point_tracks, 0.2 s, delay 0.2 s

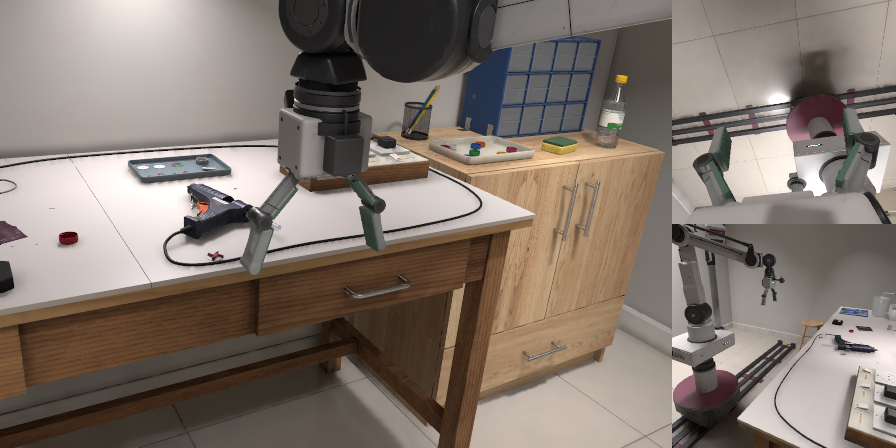R -21 37 656, -7 93 37, 86 -13 50, 126. Camera 559, 7 -93 -37
0: (322.8, 147.2, 0.611)
1: (251.0, 270.1, 0.619)
2: (372.8, 247.6, 0.692)

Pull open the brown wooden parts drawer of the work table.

0: (322.4, 154.0, 0.614)
1: (251.0, 276.4, 0.622)
2: (372.2, 253.3, 0.695)
